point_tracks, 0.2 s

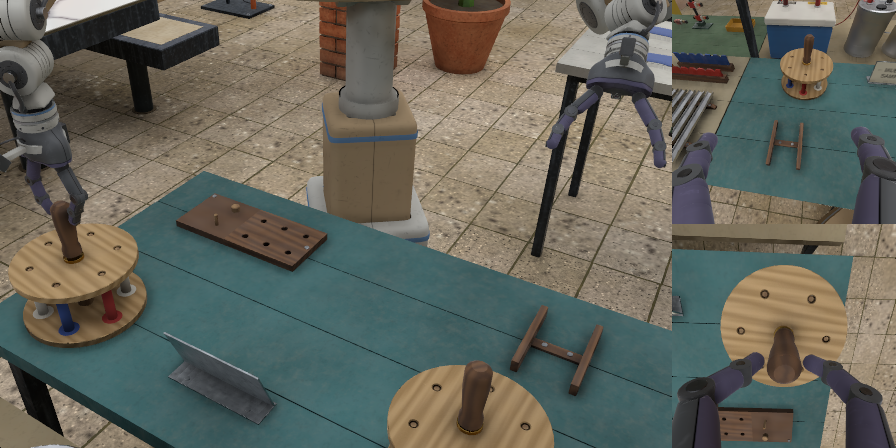R -424 -20 1053, 0 82 57, -85 -30 43, 37, tips 0 -27 146, 0 27 147. L 390 -109 987, -29 92 -25, -93 -21 30, 126, tips 0 74 146, 0 -74 147. Base. Camera 776, 0 -82 -57
0: (41.6, 140.6, 0.985)
1: (73.2, 215.5, 1.041)
2: (48.2, 204.6, 1.066)
3: (0.000, -0.027, 0.146)
4: (0.000, 0.027, 0.147)
10: (620.2, 75.9, 1.017)
11: (552.8, 139.0, 1.009)
12: (658.8, 157.1, 0.964)
13: (0.000, 0.074, 0.146)
14: (0.000, -0.074, 0.147)
base: (0.000, 0.000, 0.000)

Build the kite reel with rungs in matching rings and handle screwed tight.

0: (41.5, 140.7, 0.985)
1: (73.6, 215.1, 1.042)
2: (47.6, 204.9, 1.065)
4: (0.000, 0.026, 0.147)
10: (620.0, 75.8, 1.017)
11: (552.6, 138.9, 1.009)
12: (658.7, 156.9, 0.964)
13: (0.000, 0.075, 0.146)
